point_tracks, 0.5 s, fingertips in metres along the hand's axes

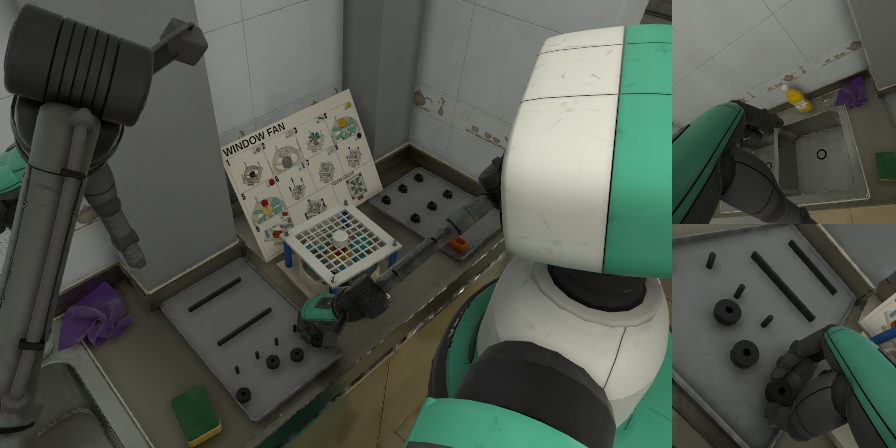R -41 245 1087, -2 74 67, -85 -37 38, 21, tips 15 27 124, 24 62 125, 6 63 125, -10 40 61, -21 39 55. L -230 8 474, 0 73 69, 87 34 -35, 96, tips 15 12 123, 21 -106 124, 4 -106 125, -13 -107 122, -28 -104 102. Base. Camera 1719, 1 -73 -69
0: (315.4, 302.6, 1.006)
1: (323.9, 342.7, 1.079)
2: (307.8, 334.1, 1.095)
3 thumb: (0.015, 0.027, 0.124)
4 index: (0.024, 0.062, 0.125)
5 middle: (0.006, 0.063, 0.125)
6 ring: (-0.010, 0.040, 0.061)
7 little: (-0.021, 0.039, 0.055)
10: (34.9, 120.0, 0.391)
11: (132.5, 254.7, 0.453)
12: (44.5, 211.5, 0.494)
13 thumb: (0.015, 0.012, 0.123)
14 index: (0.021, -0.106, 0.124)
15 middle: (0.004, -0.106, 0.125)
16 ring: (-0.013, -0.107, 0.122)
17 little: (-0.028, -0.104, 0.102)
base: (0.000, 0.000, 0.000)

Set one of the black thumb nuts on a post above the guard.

0: (313.8, 286.7, 0.986)
1: (320.0, 326.8, 1.062)
2: (308.7, 322.2, 1.070)
3 thumb: (0.016, 0.036, 0.122)
4 index: (0.023, 0.058, 0.124)
5 middle: (0.006, 0.060, 0.124)
6 ring: (-0.009, 0.041, 0.057)
7 little: (-0.021, 0.040, 0.052)
10: (35.0, 119.9, 0.391)
11: (132.5, 254.6, 0.453)
12: (44.6, 211.4, 0.494)
